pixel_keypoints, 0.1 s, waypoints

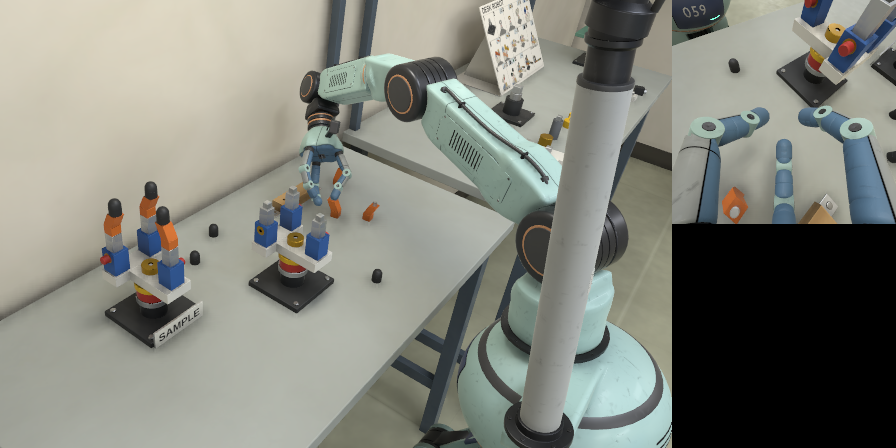R -29 -61 1325, 2 94 -33, -98 8 17, 34, tips 0 -25 147, 21 13 147, -22 13 147. Base. Camera 1609, 11 -82 -57

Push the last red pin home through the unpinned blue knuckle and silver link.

R468365491497438516474451531i500500500m500500500 B500499500
